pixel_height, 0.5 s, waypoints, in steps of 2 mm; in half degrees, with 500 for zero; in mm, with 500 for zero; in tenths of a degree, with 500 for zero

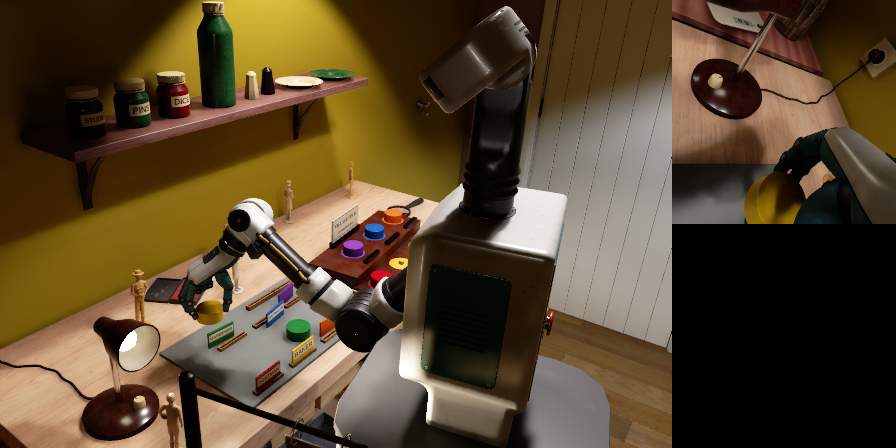R -253 684 1042, 0 100 0, -94 0 -33, 48, tips 15 15 124, 24 77 125, 6 78 125, -10 42 56, -22 42 51. Base. Camera 1684, 1 42 91, 100 -2 0

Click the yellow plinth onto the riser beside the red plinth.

R284273504500479500485t502532492i498484497m500483496r500500501l501500500 B500500500
